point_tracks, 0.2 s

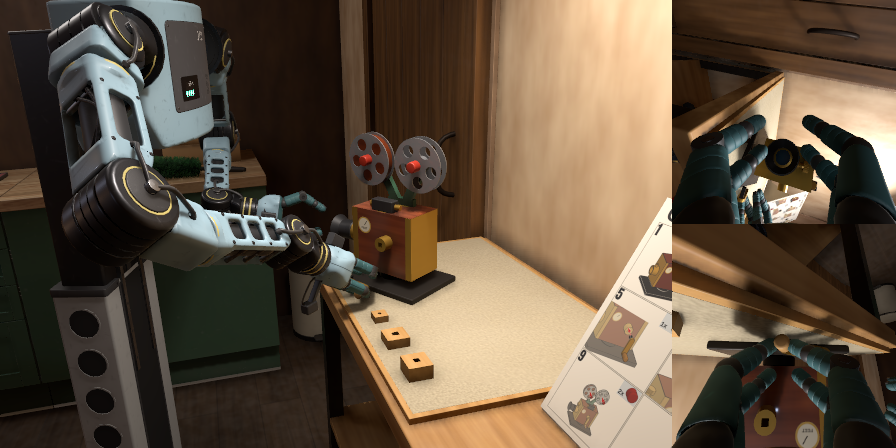R 46 106 1022, 57 35 74, -75 -14 64, 9, tips 18 -14 134, 19 11 130, -19 16 131, -19 -17 131. L -41 -10 1219, 99 12 12, 14 -98 -13, 37, tips 19 27 131, 19 -27 131, -19 -26 131, -19 27 131. Base. Camera 456, -5 -95 -31
0: (321.6, 260.9, 0.933)
1: (365.9, 282.2, 1.013)
2: (353.6, 279.0, 1.031)
3: (0.018, -0.014, 0.134)
4: (0.019, 0.011, 0.130)
5: (-0.019, 0.016, 0.131)
6: (-0.019, -0.017, 0.131)
10: (261.8, 211.9, 1.205)
11: (318.1, 205.9, 1.215)
12: (314.6, 231.4, 1.223)
13: (0.019, 0.027, 0.131)
14: (0.019, -0.027, 0.131)
15: (-0.019, -0.026, 0.131)
16: (-0.019, 0.027, 0.131)
base: (0.000, 0.000, 0.000)

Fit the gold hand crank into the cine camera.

0: (321.1, 260.5, 0.933)
1: (363.4, 281.4, 1.016)
2: (354.9, 279.1, 1.029)
3: (0.019, 0.003, 0.127)
4: (0.019, -0.006, 0.122)
5: (-0.019, 0.017, 0.132)
10: (261.8, 211.8, 1.205)
11: (318.0, 205.8, 1.216)
12: (314.6, 231.3, 1.223)
13: (0.019, 0.026, 0.131)
